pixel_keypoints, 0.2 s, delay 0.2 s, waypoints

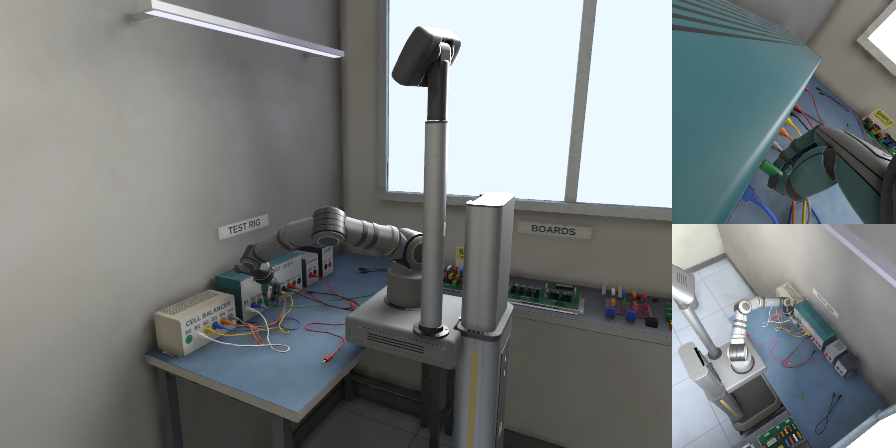R -223 265 1458, -11 96 24, 57 -14 81, 7, tips 12 29 104, 17 49 105, 4 48 104. Base. Camera 625, -2 -98 -22

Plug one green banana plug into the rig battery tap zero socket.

R433565504429615507432614501t502514495i500492497m500496498 B500500500
